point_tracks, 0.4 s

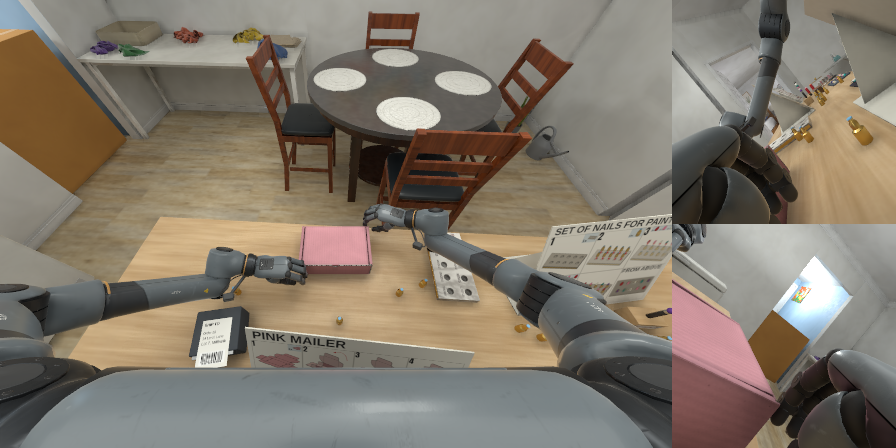R 127 6 817, -46 34 82, -78 -59 -20, 21, tips 17 28 124, 25 65 124, 6 65 124, -14 65 121. L -121 177 696, 51 49 71, -86 32 39, 20, tips 17 -29 124, 25 -65 125, 6 -65 124, -14 -65 121. Base. Head 0 54. Camera 722, 0 -58 -81
0: (391.9, 212.3, 0.718)
1: (374.0, 227.9, 0.821)
2: (365.6, 221.3, 0.813)
3: (0.017, 0.028, 0.124)
4: (0.025, 0.065, 0.124)
5: (0.006, 0.065, 0.124)
6: (-0.014, 0.065, 0.121)
10: (268.2, 266.3, 0.611)
11: (291.0, 281.3, 0.704)
12: (301.1, 278.4, 0.688)
13: (0.017, -0.029, 0.124)
14: (0.025, -0.065, 0.125)
15: (0.006, -0.065, 0.124)
16: (-0.014, -0.065, 0.121)
base: (0.000, 0.000, 0.000)
head: (0.000, 0.950)

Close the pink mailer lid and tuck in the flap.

0: (392.4, 214.3, 0.715)
1: (374.5, 229.7, 0.818)
2: (366.1, 223.2, 0.810)
3: (0.017, 0.028, 0.123)
4: (0.025, 0.064, 0.124)
6: (-0.015, 0.065, 0.121)
10: (269.1, 264.1, 0.616)
11: (291.5, 279.3, 0.709)
12: (301.7, 276.4, 0.694)
14: (0.025, -0.066, 0.124)
head: (-0.001, 0.949)
